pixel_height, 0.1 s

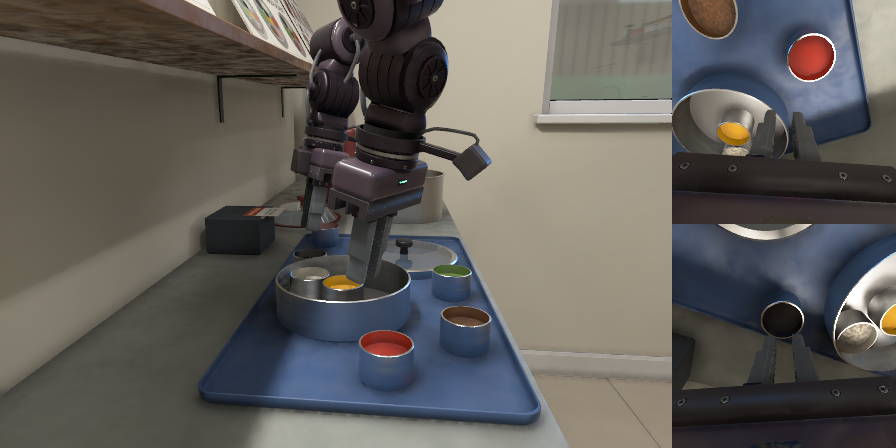R -43 181 751, -19 98 -8, 39 0 -92, 17. L 30 171 491, -16 98 13, -61 0 -79, 17. Base. Camera 280, 0 24 97, 100 1 0

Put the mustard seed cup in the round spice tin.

R309221099500500500500 L383283104500500500500 B500500500
